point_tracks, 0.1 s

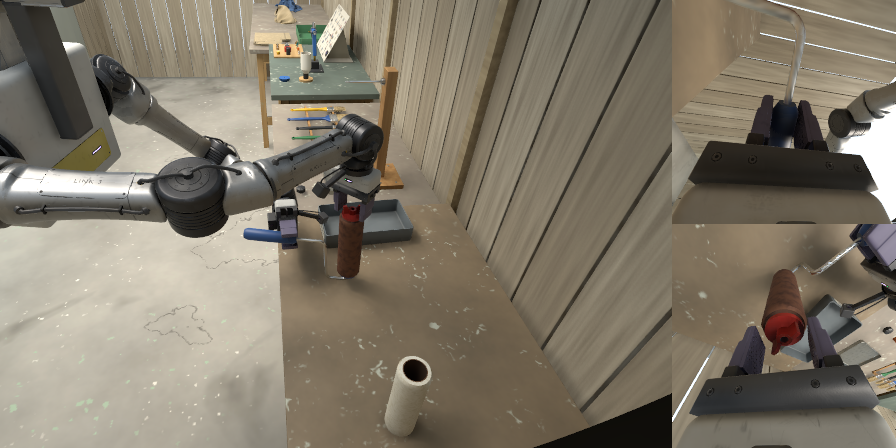R 38 -36 870, -4 77 64, -82 -39 42, 54. L -113 36 951, 19 62 -76, 4 -78 -62, 28. Base. Camera 753, 4 -78 -62
0: (355.8, 159.9, 0.793)
1: (366.3, 213.1, 0.854)
2: (338.3, 200.8, 0.885)
10: (284.1, 208.7, 1.043)
11: (288.1, 230.2, 0.937)
12: (288.8, 245.0, 0.966)
base: (0.000, 0.000, 0.000)

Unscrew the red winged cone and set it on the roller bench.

0: (355.8, 160.4, 0.794)
1: (358.6, 210.1, 0.863)
2: (345.6, 204.4, 0.877)
10: (284.0, 208.7, 1.043)
11: (288.3, 234.5, 0.945)
12: (288.6, 240.9, 0.958)
